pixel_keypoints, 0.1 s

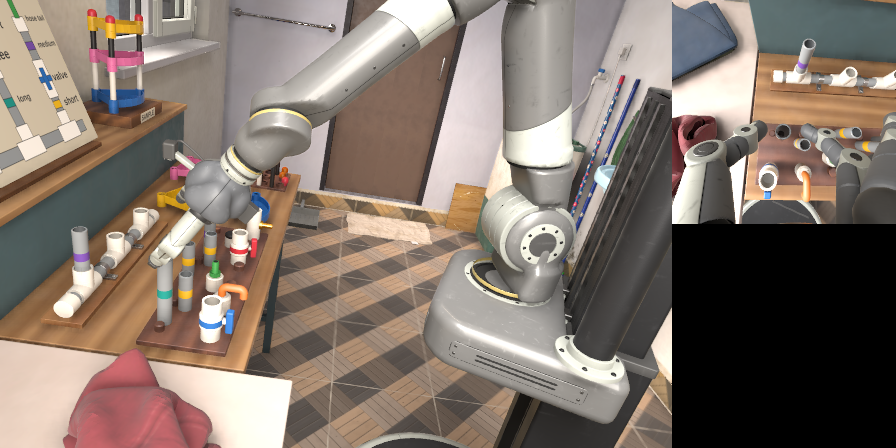R -269 33 766, -69 63 34, 4 -44 90, 45, tips 0 -35 175, 30 125 157, 0 34 178, -30 125 157. Base. Camera 544, 15 -90 -42

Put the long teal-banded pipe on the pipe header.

R378458501326545504339518499t500501501i500500500m500497500r500500500 B500500500
